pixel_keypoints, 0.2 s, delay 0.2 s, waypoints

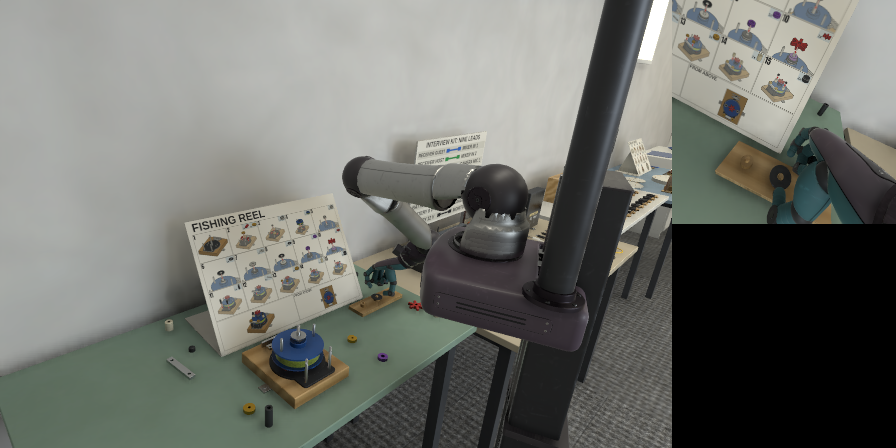R 128 216 1413, -27 95 14, -69 -29 66, 29, tips 16 16 107, 16 77 108, 6 44 74, -10 40 66, -22 39 60. Base. Camera 732, 6 -93 -35

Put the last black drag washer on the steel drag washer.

R549556505543613507535605503t501500500i500500500m500500500r500500499l500500500 B500500500
